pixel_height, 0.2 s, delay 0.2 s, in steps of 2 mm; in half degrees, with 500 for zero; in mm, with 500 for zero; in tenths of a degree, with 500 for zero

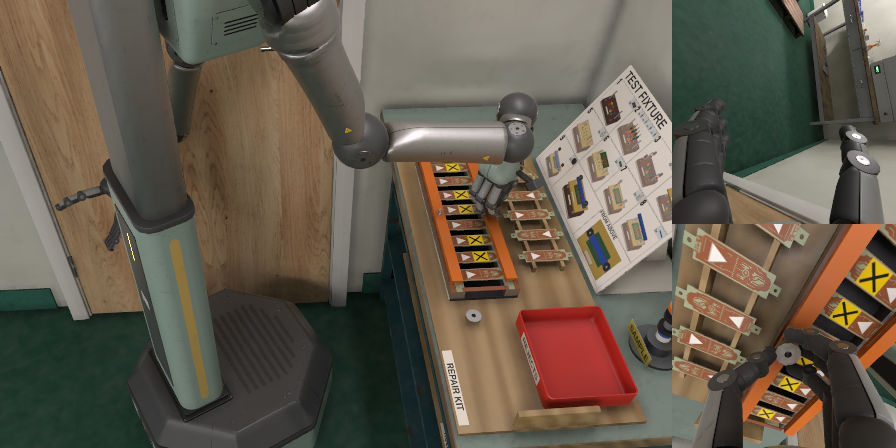R 362 992 1045, 0 100 -1, -78 -1 -62, 23, tips 0 -16 145, 23 9 144, 0 24 148, -23 9 144. L -564 1190 1151, -64 47 -61, -63 -77 7, 126, tips 0 76 145, 23 -74 147, 0 -74 147, -23 -74 147. Base. Camera 1845, 2 71 70, 100 -3 0

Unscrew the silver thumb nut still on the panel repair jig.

R491203426500503500501t500499500i500500500m500501500r500500500 L087223328 B500500500
